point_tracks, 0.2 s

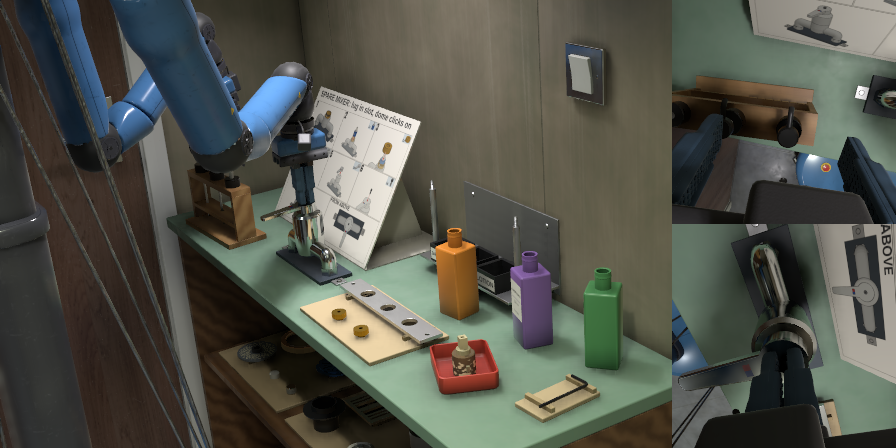R -60 -54 2024, 10 93 35, 92 -22 31, 7. L -216 -193 2170, 25 82 52, 48 36 -80, 94. Base. Camera 801, -10 -93 -35
0: (296.7, 135.0, 1.982)
1: (297.4, 196.5, 2.019)
2: (310.5, 193.5, 2.028)
10: (211.6, 77.6, 2.107)
11: (241.2, 137.5, 2.124)
12: (219.2, 121.6, 2.215)
base: (0.000, 0.000, 0.000)

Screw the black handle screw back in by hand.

0: (296.9, 134.4, 1.983)
1: (298.9, 194.7, 2.026)
2: (309.2, 194.1, 2.023)
10: (211.7, 77.6, 2.107)
11: (241.3, 137.5, 2.124)
12: (219.3, 121.5, 2.215)
